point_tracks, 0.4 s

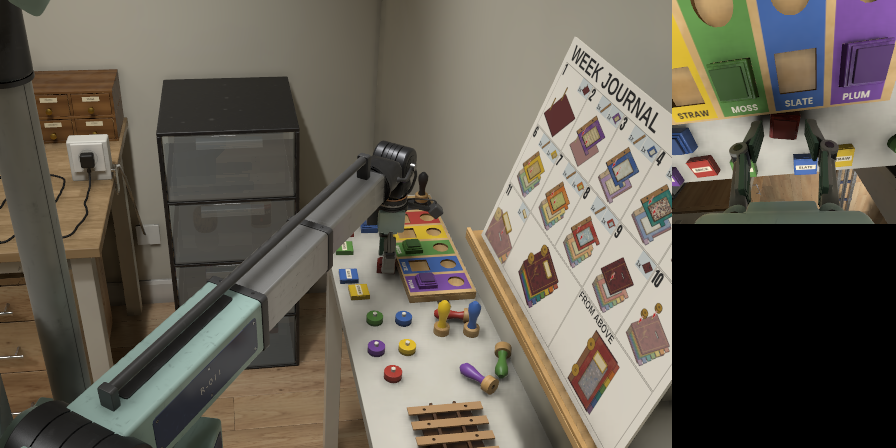R 105 72 1603, -3 84 53, 5 54 -84, 53. Base. Camera 1788, 3 -85 -53
0: (389.3, 208.2, 1.538)
1: (383.7, 247.5, 1.633)
2: (387.4, 267.5, 1.572)
base: (0.000, 0.000, 0.000)

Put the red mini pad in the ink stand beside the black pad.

0: (389.4, 210.7, 1.541)
1: (384.4, 252.9, 1.626)
2: (386.9, 266.5, 1.585)
